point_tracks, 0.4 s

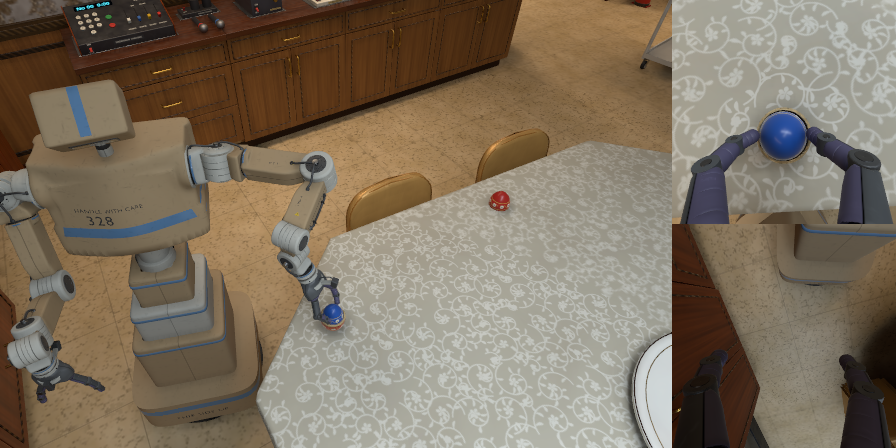R -714 458 1235, 1 70 72, 98 -16 14, 126, tips 0 -74 146, 0 74 147. L -12 252 1325, 42 73 53, -35 67 -65, 54, tips 0 34 146, 0 -36 146. Base. Camera 1191, -1 -70 -71
0: (50.7, 371.7, 1.149)
1: (42.2, 397.9, 1.225)
2: (99.3, 386.8, 1.245)
3: (0.000, -0.074, 0.146)
4: (0.000, 0.074, 0.147)
10: (312.2, 282.3, 1.261)
11: (326.3, 320.0, 1.301)
12: (335.3, 299.7, 1.349)
13: (0.000, 0.034, 0.146)
14: (0.000, -0.036, 0.146)
base: (0.000, 0.000, 0.000)

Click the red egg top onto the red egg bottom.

0: (50.8, 371.7, 1.149)
1: (42.3, 397.9, 1.225)
2: (99.4, 386.8, 1.245)
10: (312.3, 280.8, 1.256)
11: (326.3, 319.1, 1.295)
12: (335.6, 298.1, 1.345)
13: (0.000, 0.036, 0.146)
14: (0.000, -0.036, 0.147)
